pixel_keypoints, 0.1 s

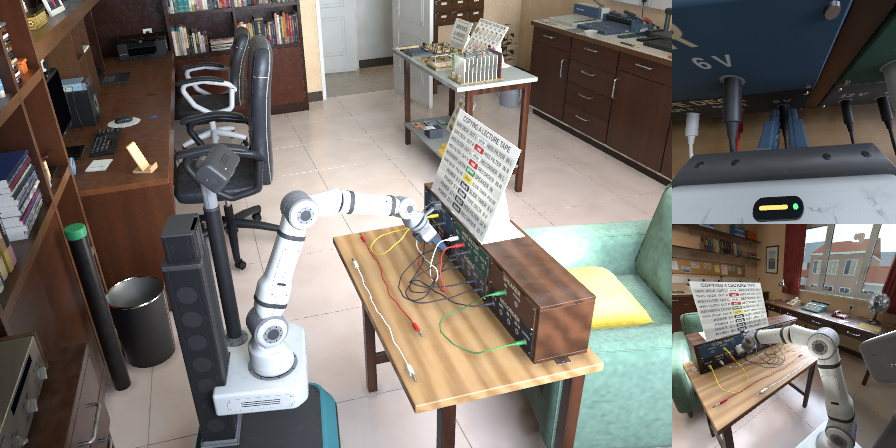R 369 76 2080, 66 58 47, 23 44 -87, 10. Camera 1862, -7 -88 -47

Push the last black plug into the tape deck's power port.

R584502500603527503607536497
